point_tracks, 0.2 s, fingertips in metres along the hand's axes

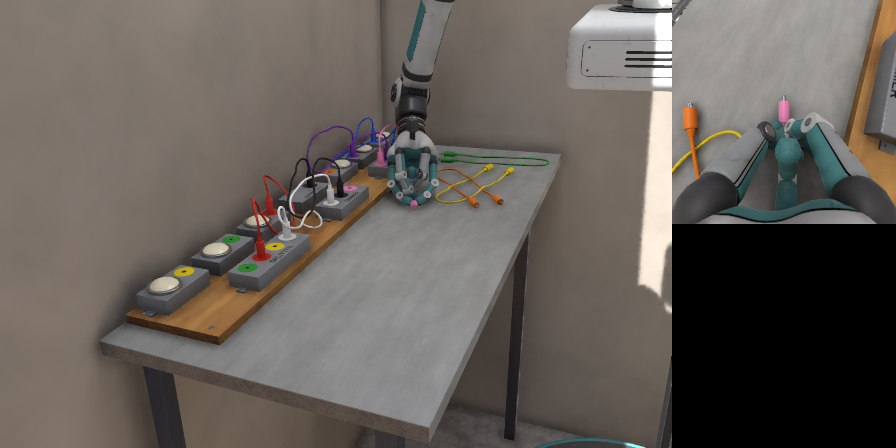R 160 -51 1305, -2 93 -37, -51 31 81, 20, tips 0 21 113, -5 5 130, 6 7 144, 15 -17 86, -9 -3 144. Base. Camera 473, -5 -92 -38
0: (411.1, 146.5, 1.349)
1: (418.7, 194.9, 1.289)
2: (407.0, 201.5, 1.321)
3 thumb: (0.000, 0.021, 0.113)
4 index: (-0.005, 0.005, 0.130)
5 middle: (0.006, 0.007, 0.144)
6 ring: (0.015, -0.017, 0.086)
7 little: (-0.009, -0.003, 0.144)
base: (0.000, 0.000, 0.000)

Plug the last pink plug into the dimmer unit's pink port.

0: (411.0, 146.5, 1.350)
1: (416.3, 196.2, 1.296)
2: (409.1, 200.3, 1.315)
3 thumb: (0.000, 0.024, 0.111)
4 index: (-0.015, 0.005, 0.118)
5 middle: (-0.002, 0.001, 0.138)
6 ring: (0.012, -0.017, 0.093)
7 little: (0.000, 0.003, 0.138)
